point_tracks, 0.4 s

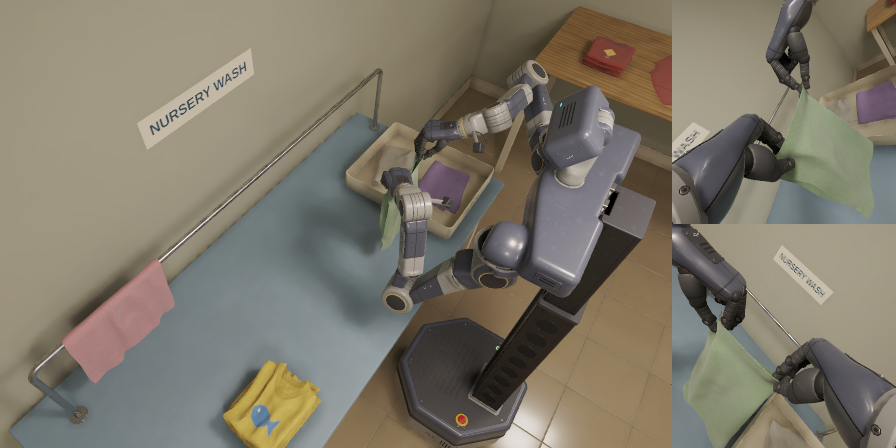R 255 -206 1435, -33 53 78, -92 -36 -14, 0, tips 16 39 125, 25 50 126, 6 52 127, -10 43 56, -22 42 51. L 167 -93 1383, -18 27 95, 0 96 -28, 0, tips 16 -38 125, 25 -53 127, 7 -50 126, -10 -43 56, -22 -42 51. Base. Camera 2218, 3 -61 -79
0: (441.7, 125.6, 1.341)
1: (424.4, 154.7, 1.437)
2: (418.3, 152.1, 1.434)
3: (0.016, 0.039, 0.125)
4: (0.025, 0.050, 0.126)
5: (0.006, 0.052, 0.127)
6: (-0.010, 0.043, 0.056)
7: (-0.022, 0.042, 0.051)
10: (406.8, 174.8, 1.270)
11: (393.7, 193.5, 1.381)
12: (393.4, 186.9, 1.386)
13: (0.016, -0.038, 0.125)
14: (0.025, -0.053, 0.127)
15: (0.007, -0.050, 0.126)
16: (-0.010, -0.043, 0.056)
17: (-0.022, -0.042, 0.051)
base: (0.000, 0.000, 0.000)

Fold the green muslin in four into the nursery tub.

0: (441.8, 125.0, 1.343)
1: (424.7, 154.0, 1.439)
2: (418.6, 151.4, 1.436)
3: (0.016, 0.058, 0.118)
4: (0.022, 0.042, 0.122)
5: (0.006, 0.042, 0.121)
6: (-0.011, 0.043, 0.056)
7: (-0.021, 0.041, 0.052)
10: (406.9, 174.9, 1.269)
11: (393.7, 193.6, 1.380)
12: (393.5, 187.0, 1.385)
13: (0.017, -0.055, 0.118)
14: (0.021, -0.040, 0.121)
15: (0.006, -0.041, 0.122)
17: (-0.021, -0.042, 0.051)
base: (-0.056, -0.103, -0.001)
